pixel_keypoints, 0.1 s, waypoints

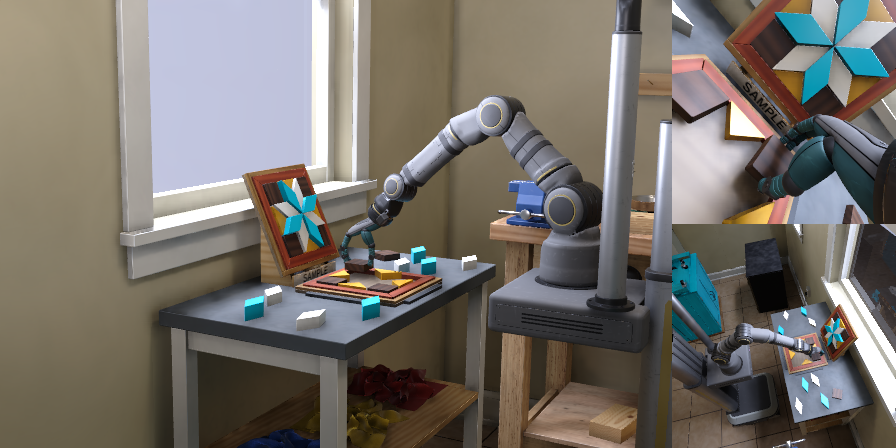R 56 90 2263, 0 98 19, -87 -9 48, 51, tips 13 7 104, 18 71 106, 3 71 106. Base. Camera 527, 1 -99 -17

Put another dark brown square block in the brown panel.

R522490501532563503512559500t500504500i500499500m500498500 B499500500
